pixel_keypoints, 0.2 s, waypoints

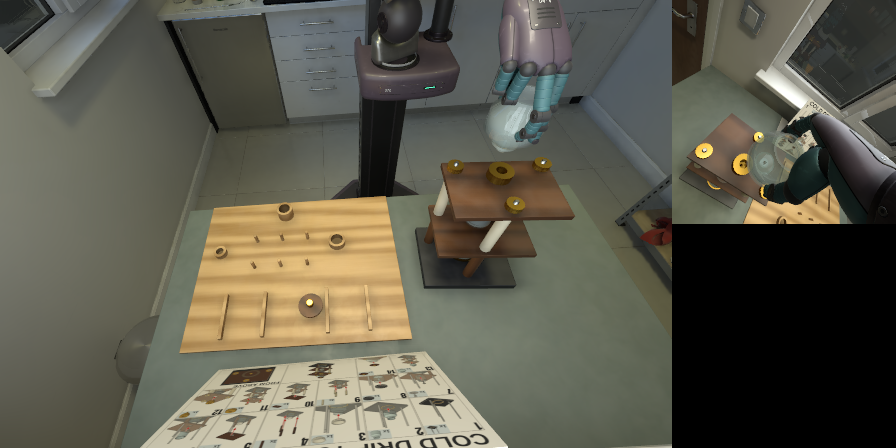R 256 -159 428, 6 58 82, 5 81 -58, 73, tips 15 6 125, 23 95 127, 6 91 125, -10 43 56, -22 42 51. Base. Camera 662, -5 -58 -82

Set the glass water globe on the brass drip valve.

R729225561675330535695379560t500520499i499495501m500485499r500500500l500500500
